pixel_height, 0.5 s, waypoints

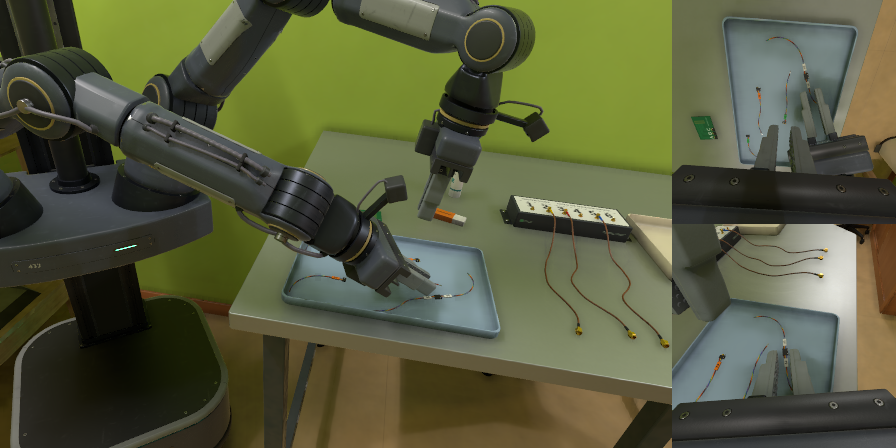R 154 379 476, 80 58 15, 18 0 -98, 13. L 150 284 520, -15 99 3, -18 0 -98, 13. Camera 416, 4 53 85, 100 -8 0

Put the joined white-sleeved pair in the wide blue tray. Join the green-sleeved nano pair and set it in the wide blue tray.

R379245058500513499500 L424208128
